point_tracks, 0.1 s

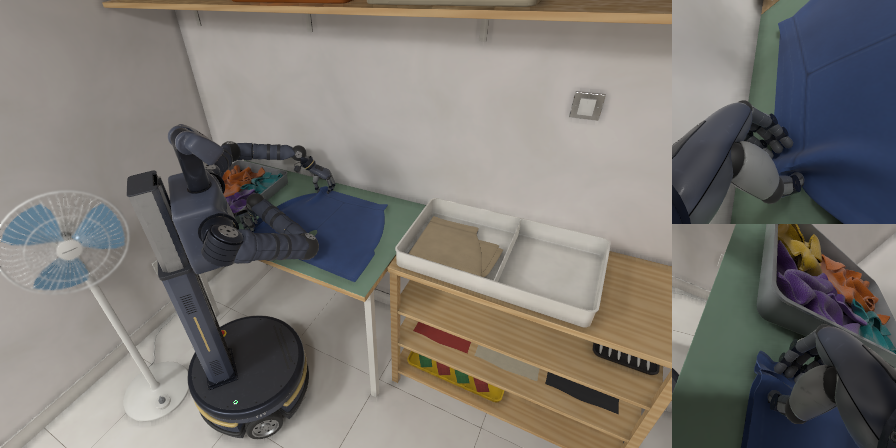R -378 26 1862, 8 78 62, -62 -45 64, 22, tips 15 26 123, 21 61 125, 4 64 125, -12 60 121, -28 62 109. L -54 -161 2061, 11 80 59, -97 -4 23, 32, tips 16 -17 124, 21 -64 124, 4 -66 125, -12 -62 122, -28 -65 109. Base. Camera 1880, -9 -79 -60
0: (242.8, 207.0, 1.788)
1: (251.0, 231.2, 1.848)
2: (246.3, 226.8, 1.876)
3: (0.015, 0.026, 0.123)
4: (0.021, 0.061, 0.125)
5: (0.004, 0.064, 0.125)
6: (-0.012, 0.060, 0.121)
7: (-0.028, 0.062, 0.109)
10: (320.6, 168.1, 1.990)
11: (318.6, 189.6, 2.067)
12: (329.0, 189.8, 2.055)
13: (0.016, -0.017, 0.124)
14: (0.021, -0.064, 0.124)
15: (0.004, -0.066, 0.125)
16: (-0.012, -0.062, 0.122)
17: (-0.028, -0.065, 0.109)
base: (0.000, 0.000, 0.000)

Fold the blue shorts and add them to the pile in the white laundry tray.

0: (243.8, 208.0, 1.788)
1: (251.2, 231.7, 1.852)
2: (247.7, 228.4, 1.873)
3: (0.016, 0.032, 0.122)
4: (0.021, 0.057, 0.124)
5: (0.004, 0.059, 0.124)
6: (-0.012, 0.057, 0.121)
7: (-0.028, 0.059, 0.109)
10: (321.5, 168.6, 1.991)
11: (321.4, 190.1, 2.066)
12: (328.1, 190.3, 2.058)
13: (0.016, -0.028, 0.123)
14: (0.021, -0.060, 0.124)
15: (0.004, -0.061, 0.125)
16: (-0.012, -0.059, 0.122)
17: (-0.028, -0.062, 0.109)
